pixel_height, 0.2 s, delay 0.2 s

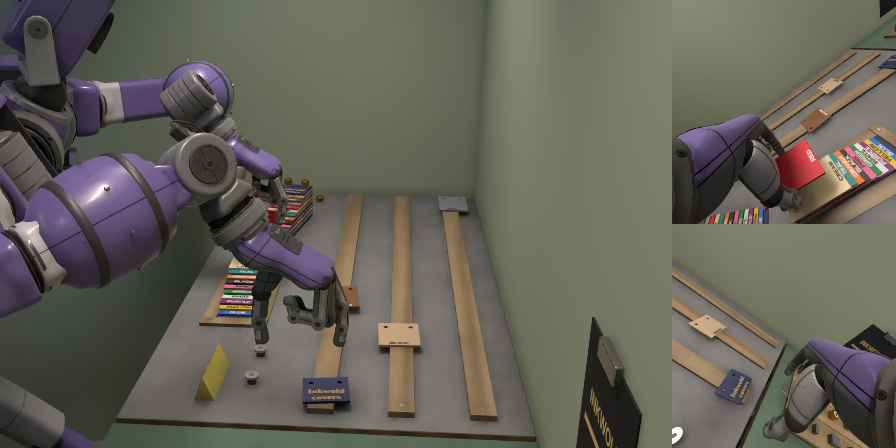R -40 435 806, 0 100 0, 100 0 -8, 49, tips 15 3 125, 15 90 125, 6 44 74, -10 40 66. L -126 453 1236, 2 100 0, -100 2 8, 36, tips 15 -11 125, 15 -79 125, 6 -44 63, -10 -42 56. Base. Camera 558, 0 35 94, 100 0 0

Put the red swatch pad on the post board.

R300333123500500500499t500499500i500500500m500499500r500500500 L251227090500500501485t501486499i501513498m500500500r500501501 B500500500
